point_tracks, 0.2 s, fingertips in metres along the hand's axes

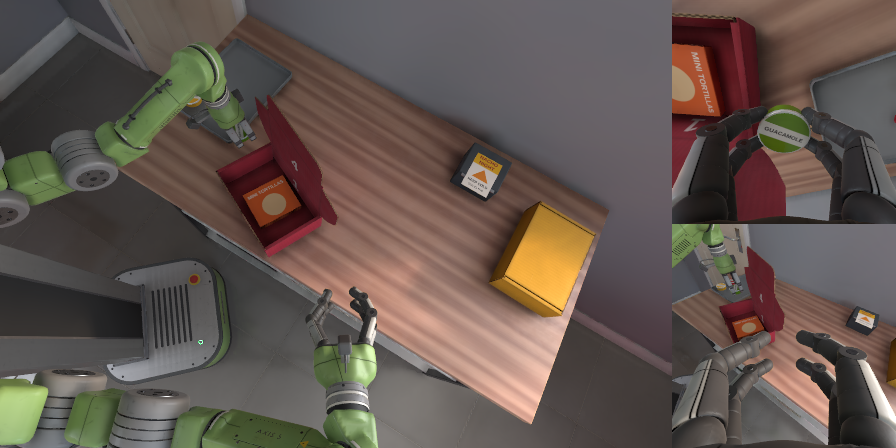R 9 134 620, -4 -68 73, 100 -7 -1, 28, tips 18 -22 146, 18 22 147, -18 22 147, -18 -22 147. L -252 -242 933, 5 22 97, -57 -80 21, 36, tips 19 26 146, 18 -26 146, -18 -28 146, -18 29 146. Base. Camera 947, 7 -31 -95
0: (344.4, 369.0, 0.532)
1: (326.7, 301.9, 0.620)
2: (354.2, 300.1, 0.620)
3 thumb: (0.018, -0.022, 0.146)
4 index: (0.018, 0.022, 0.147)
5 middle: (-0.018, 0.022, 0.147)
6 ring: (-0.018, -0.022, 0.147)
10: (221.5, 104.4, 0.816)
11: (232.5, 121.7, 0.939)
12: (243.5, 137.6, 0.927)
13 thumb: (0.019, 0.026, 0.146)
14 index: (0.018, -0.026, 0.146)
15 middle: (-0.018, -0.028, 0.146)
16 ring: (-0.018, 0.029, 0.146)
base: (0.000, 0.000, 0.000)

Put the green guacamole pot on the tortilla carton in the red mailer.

0: (344.6, 368.9, 0.532)
1: (326.7, 301.8, 0.620)
2: (354.6, 300.1, 0.620)
3 thumb: (0.018, -0.022, 0.147)
10: (235.5, 121.8, 0.805)
11: (246.4, 139.6, 0.926)
12: (254.3, 151.6, 0.917)
13 thumb: (0.019, 0.016, 0.144)
14 index: (0.018, -0.013, 0.143)
15 middle: (-0.018, -0.016, 0.143)
16 ring: (-0.018, 0.017, 0.143)
